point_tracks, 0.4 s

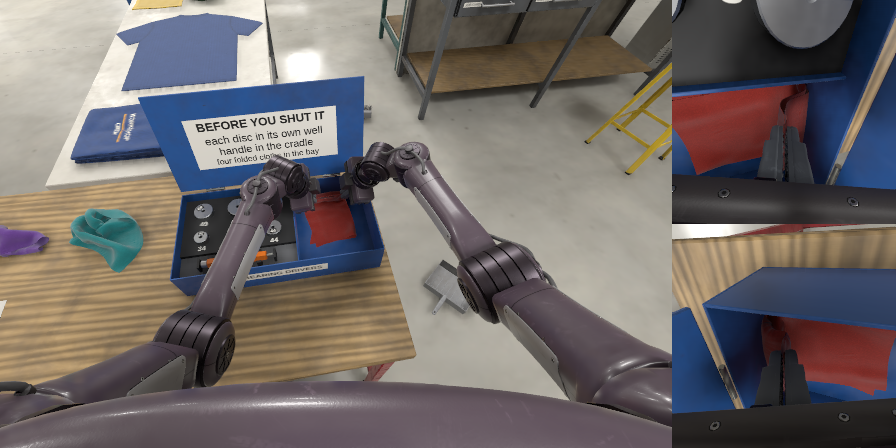R 25 -85 852, -33 23 92, 15 97 -19, 2. L -66 -71 843, 21 15 97, -15 -97 19, 2. Base. Head 0 56. Camera 749, 0 -55 -83
0: (361.9, 176.3, 0.742)
1: (343.5, 188.4, 0.854)
2: (344.8, 196.0, 0.850)
10: (296.3, 185.3, 0.727)
11: (310.3, 193.4, 0.845)
12: (311.4, 201.1, 0.841)
base: (0.000, 0.000, 0.000)
head: (-0.001, 0.979)

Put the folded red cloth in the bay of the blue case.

0: (362.7, 187.6, 0.747)
1: (345.1, 203.3, 0.857)
2: (346.6, 211.1, 0.849)
10: (297.3, 196.5, 0.732)
11: (312.0, 208.2, 0.848)
12: (313.1, 216.0, 0.841)
